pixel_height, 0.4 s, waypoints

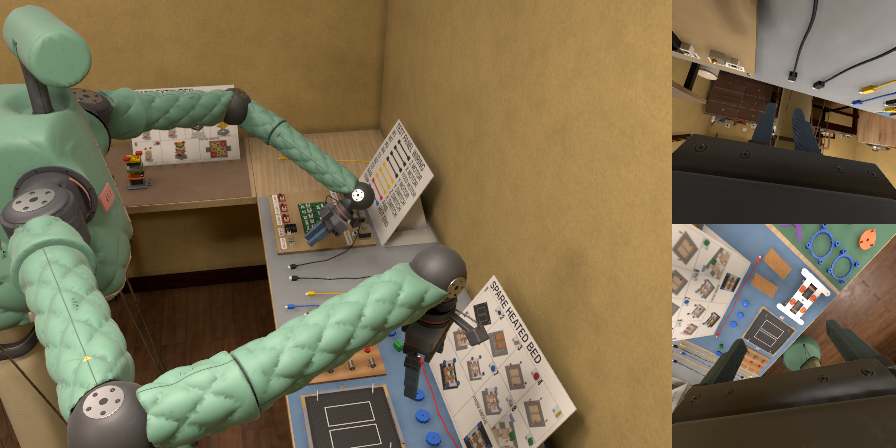R 166 814 756, 0 100 0, -49 0 -87, 110. L -62 1153 1602, -74 63 -23, 30 0 -95, 25. Base. Camera 1246, 1 56 83, 100 -2 0

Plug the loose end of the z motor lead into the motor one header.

R423366433 L307249065497499508500
